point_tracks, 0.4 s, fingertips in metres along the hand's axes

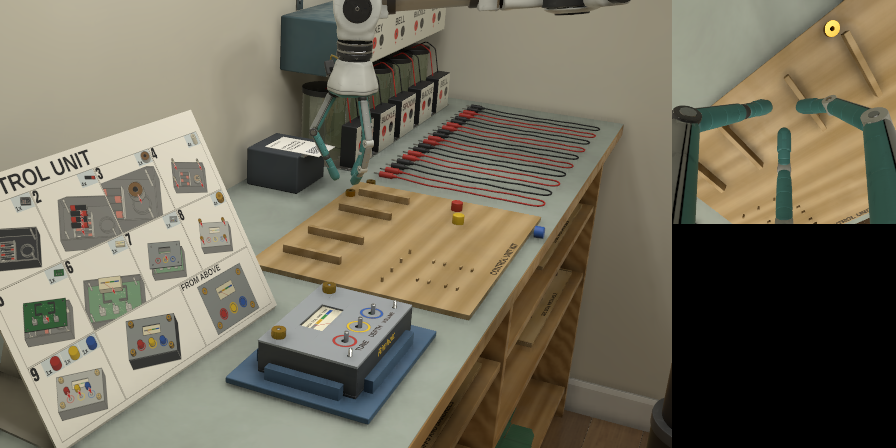R 21 -86 1631, -4 93 37, 100 5 0, 29, tips 0 -21 199, 18 11 199, -17 10 200. Base. Camera 616, 5 -93 -37
0: (350.7, 106.2, 1.586)
1: (333.3, 172.7, 1.631)
2: (361.3, 174.1, 1.631)
3 thumb: (0.000, -0.021, 0.199)
4 index: (0.018, 0.011, 0.199)
5 middle: (-0.017, 0.010, 0.200)
base: (0.000, 0.000, 0.000)

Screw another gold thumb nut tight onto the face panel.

0: (353.8, 101.9, 1.688)
1: (337.4, 165.2, 1.730)
2: (363.2, 165.0, 1.737)
5 middle: (-0.018, 0.010, 0.200)
